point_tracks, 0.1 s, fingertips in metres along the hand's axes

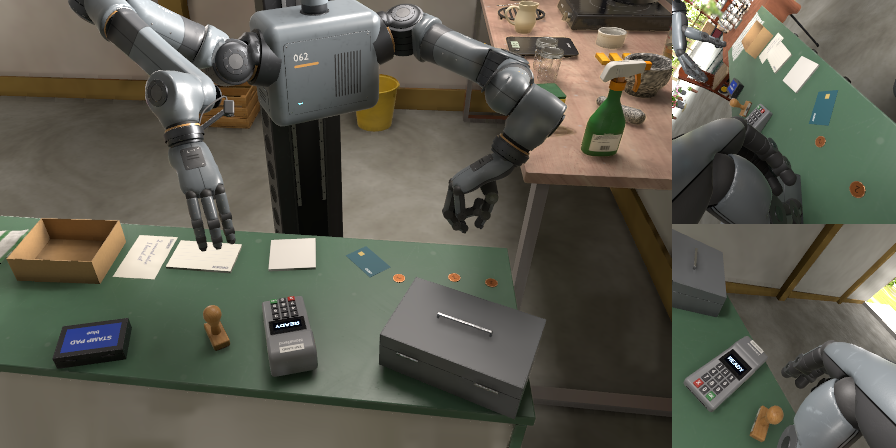R -209 -8 969, 3 80 60, 38 55 -75, 96, tips 17 -13 122, 29 106 123, 6 107 125, -18 107 121. L 245 -3 1014, 10 91 41, 99 -8 -7, 13, tips 18 -33 122, 25 -63 124, 6 -62 123, -13 -40 66. Camera 766, -3 -80 -60
0: (202.7, 158.2, 0.897)
1: (207.3, 201.1, 1.013)
2: (222.2, 237.3, 0.926)
3 thumb: (0.017, -0.013, 0.122)
4 index: (0.029, 0.106, 0.123)
5 middle: (0.006, 0.107, 0.125)
6 ring: (-0.018, 0.107, 0.121)
10: (470.4, 158.2, 0.964)
11: (479.5, 220.6, 1.012)
12: (461.2, 221.9, 1.015)
13 thumb: (0.018, -0.033, 0.122)
14 index: (0.025, -0.063, 0.124)
15 middle: (0.006, -0.062, 0.123)
16 ring: (-0.013, -0.040, 0.066)

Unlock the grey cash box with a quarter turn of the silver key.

0: (202.8, 158.3, 0.897)
1: (207.4, 201.2, 1.013)
2: (222.2, 237.4, 0.926)
10: (480.6, 169.9, 0.983)
11: (486.3, 236.7, 1.008)
12: (463.3, 234.9, 1.016)
13 thumb: (0.017, -0.028, 0.123)
14 index: (0.025, -0.066, 0.125)
15 middle: (0.006, -0.065, 0.124)
16 ring: (-0.013, -0.040, 0.067)
